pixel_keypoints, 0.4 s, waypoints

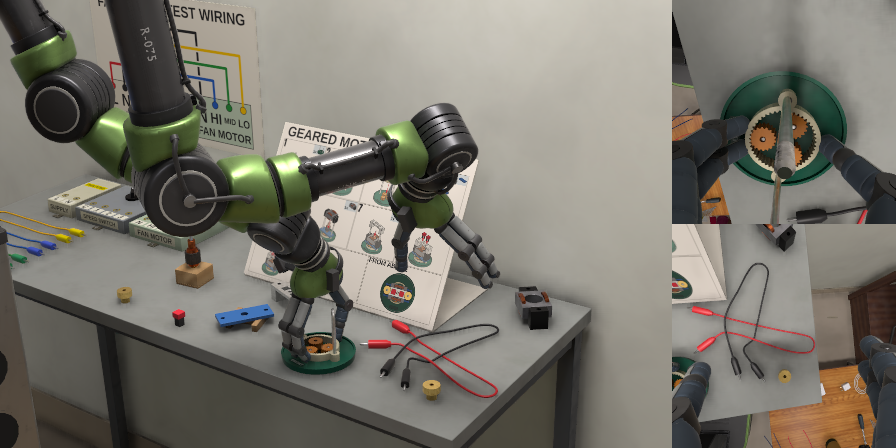R 154 64 1550, 33 79 52, 79 8 -61, 126, tips 0 -75 146, 12 74 147, -12 74 147. L -27 183 1683, 2 93 38, 72 -27 64, 59, tips 0 39 145, 12 -38 147, -12 -38 147. Base. Camera 855, -4 -92 -39

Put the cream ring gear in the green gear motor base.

R582465500564557500650573500 L480569500502660502461689499t500504500i500496499m500496499 B500500500
